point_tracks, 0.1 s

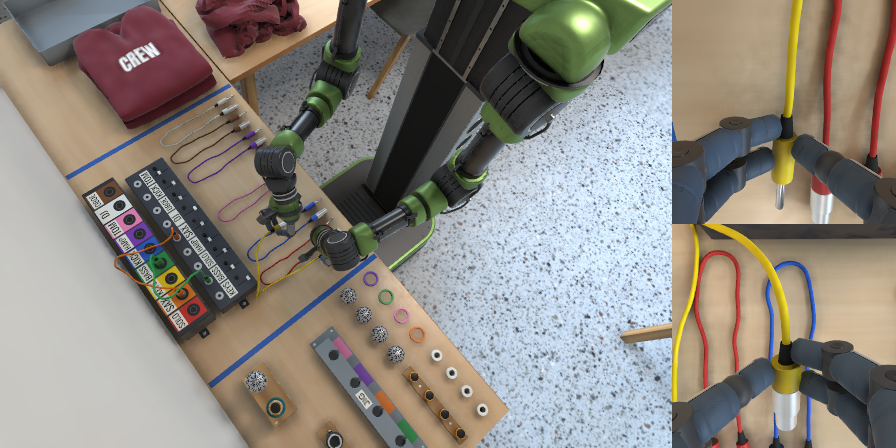R -162 11 1212, -31 47 83, -68 -71 15, 10, tips 0 -14 145, 12 12 146, -12 15 147. L -34 84 1288, -4 33 94, -57 -78 25, 7, tips 0 13 144, 12 -10 146, -12 -12 146. Base. Camera 2020, 9 -35 -93
0: (284.9, 204.8, 1.112)
1: (279.1, 231.1, 1.209)
2: (271.8, 223.1, 1.214)
3: (0.000, -0.014, 0.145)
4: (0.012, 0.012, 0.146)
5: (-0.012, 0.015, 0.147)
10: (323.8, 239.5, 1.175)
11: (320.7, 248.2, 1.292)
12: (325.9, 255.5, 1.285)
13: (0.000, 0.013, 0.144)
14: (0.012, -0.010, 0.146)
15: (-0.012, -0.012, 0.146)
base: (0.000, 0.000, 0.000)

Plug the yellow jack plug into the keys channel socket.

0: (275.7, 206.2, 1.095)
1: (265.3, 234.2, 1.184)
2: (260.4, 228.8, 1.187)
3: (0.000, 0.007, 0.135)
4: (0.012, -0.002, 0.139)
5: (-0.012, -0.003, 0.139)
10: (317.6, 238.3, 1.146)
11: (311.4, 251.6, 1.257)
12: (315.4, 257.2, 1.252)
13: (0.000, -0.006, 0.135)
14: (0.012, 0.006, 0.139)
15: (-0.012, 0.004, 0.139)
